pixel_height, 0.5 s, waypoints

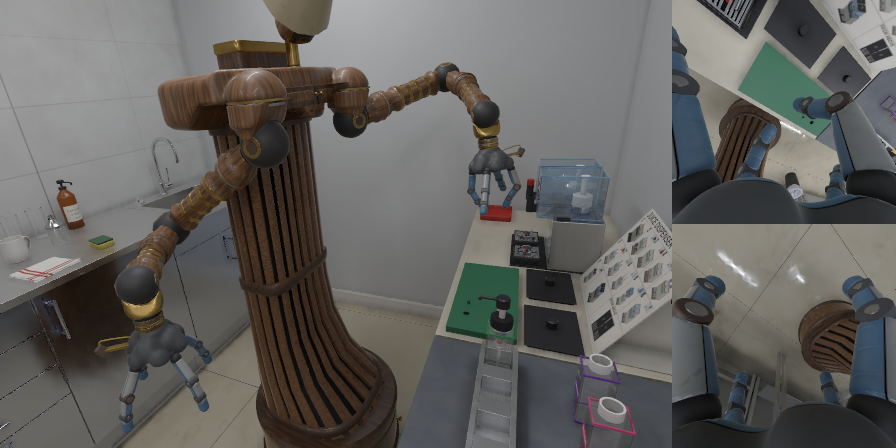R -449 638 675, 0 100 0, 49 0 87, 195, tips 0 -110 179, 109 0 179, 0 109 179, -109 0 179. L 477 407 1131, 12 99 -13, 83 -17 -54, 43, tips 0 31 179, 146 0 157, 0 -31 179, -143 0 160. Base. Camera 695, -3 36 93, 100 9 0

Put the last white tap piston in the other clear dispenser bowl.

R170387056t500500500i500500500m500500500r500500500 L499242229485436512499t500500500i500500500m500500500r498500498 B500500500
